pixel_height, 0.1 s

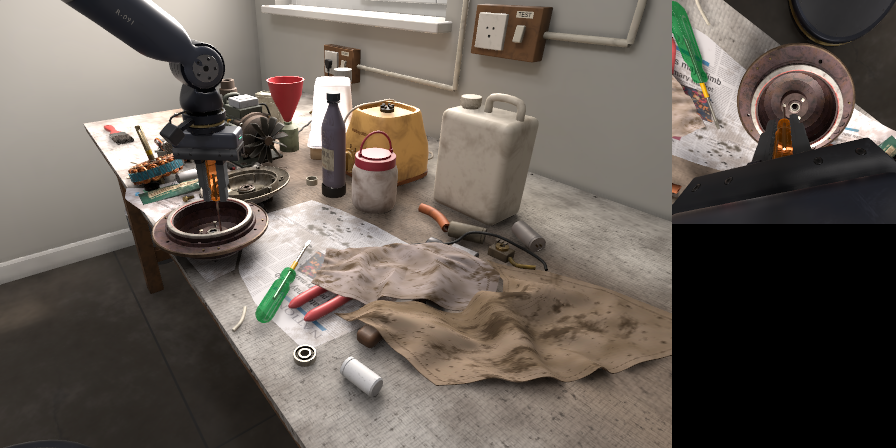R -220 342 715, -1 100 0, -100 -1 6, 19. Base. Camera 461, 0 49 87, 100 0 0

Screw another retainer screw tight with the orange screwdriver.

R214192122501497498481 B500500500
